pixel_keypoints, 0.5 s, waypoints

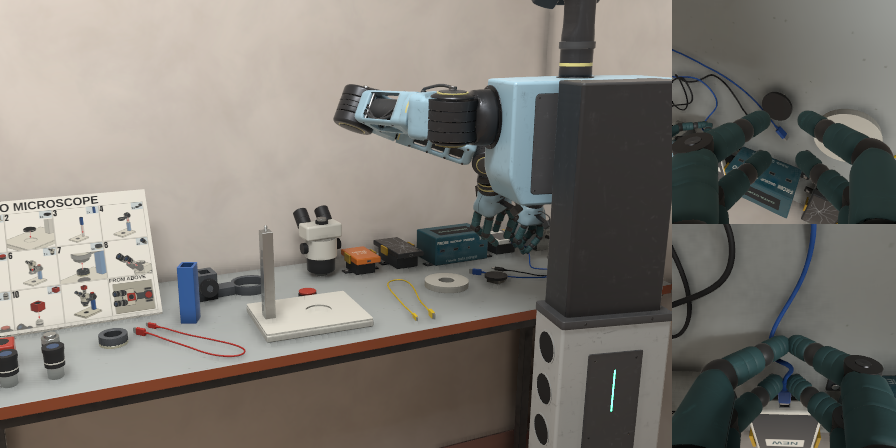R 520 61 1976, -6 87 49, -92 14 -36, 0, tips 18 -3 130, 19 10 130, -19 9 131, -19 -8 132. L 381 25 1697, 20 78 59, -82 46 -33, 20, tips 19 18 131, 19 -18 131, -19 -18 131, -19 18 131. Base. Camera 607, -1 -97 -25

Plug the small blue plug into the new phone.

R690474505686530506677531504t500503499i500493497m500491496r500511495 L653454500652519501662509499t500501500i500500500m500500500r500499500 B500500500
